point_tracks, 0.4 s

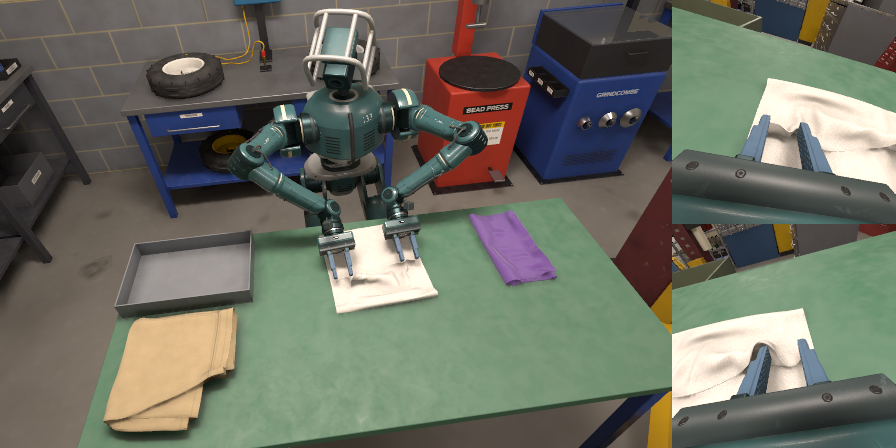R 21 148 1252, 21 91 -35, -98 19 -10, 36. L 226 99 1287, 20 90 -39, -98 17 -11, 36. Base. Camera 1823, -5 -73 -69
0: (333.5, 235.5, 1.294)
1: (350.9, 270.5, 1.255)
2: (332.8, 274.2, 1.249)
10: (398.2, 220.2, 1.335)
11: (399.4, 256.6, 1.284)
12: (416.9, 253.4, 1.290)
base: (0.000, 0.000, 0.000)

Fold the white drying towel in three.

0: (331.8, 231.3, 1.300)
1: (348.9, 266.6, 1.266)
2: (330.9, 270.1, 1.260)
10: (398.3, 216.8, 1.339)
11: (399.1, 253.5, 1.294)
12: (416.4, 250.4, 1.300)
